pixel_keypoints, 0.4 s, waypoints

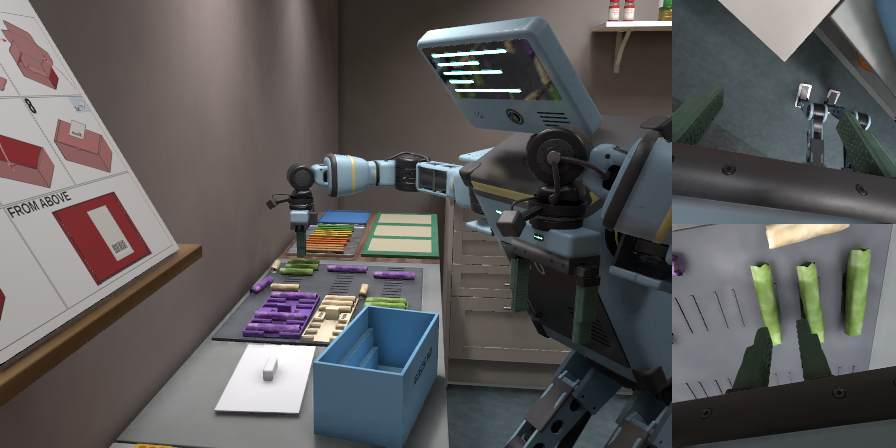R -95 77 1800, 1 98 20, 5 -20 98, 25. L 272 119 833, -1 98 21, -36 -20 91, 110. Base. Camera 519, 0 -98 -21

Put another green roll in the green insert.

R465474517465540517467534517 L717500500 B500500500
